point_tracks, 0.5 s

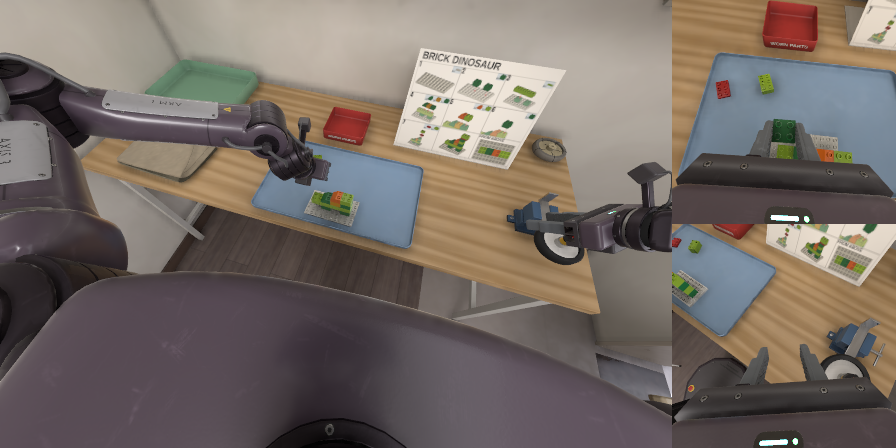R 448 -6 483, -20 -10 97, 94 -31 16, 44. L -57 -155 649, 17 -13 98, 96 25 -14, 30. Camera 634, 0 -47 -89
0: (624.1, 226.3, 0.366)
1: (531.0, 224.7, 0.478)
2: (554.4, 215.5, 0.488)
10: (302.2, 164.4, 0.532)
11: (323.6, 171.5, 0.646)
12: (307.2, 167.7, 0.653)

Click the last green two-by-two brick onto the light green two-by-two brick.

0: (624.2, 226.4, 0.366)
1: (531.1, 224.8, 0.478)
2: (554.5, 215.6, 0.488)
10: (329.8, 190.9, 0.495)
11: (342.6, 192.4, 0.611)
12: (335.6, 190.5, 0.614)
